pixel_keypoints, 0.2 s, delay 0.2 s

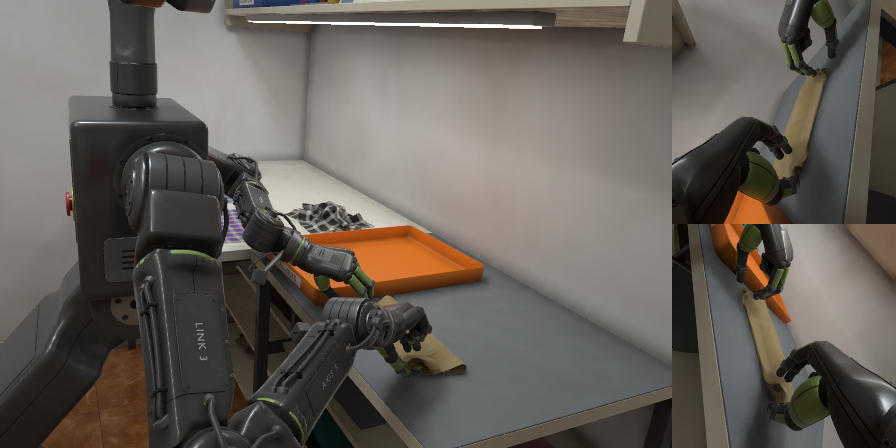R 118 218 943, 44 76 48, 26 -62 74, 35, tips 16 21 125, 23 71 126, 6 72 125, -10 40 66, -21 39 59. L 33 152 1120, 43 76 49, -86 18 47, 30, tips 15 -24 124, 24 -69 125, 7 -69 125, -10 -40 66, -21 -39 59. Base. Camera 1318, 7 -95 -30

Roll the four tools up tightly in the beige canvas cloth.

R545603485566703484573669481t500500500i500500500m500501500r500500500l501500500 L486529502499602498519598503t500500500i500499500r500500500l500500500 B500500500
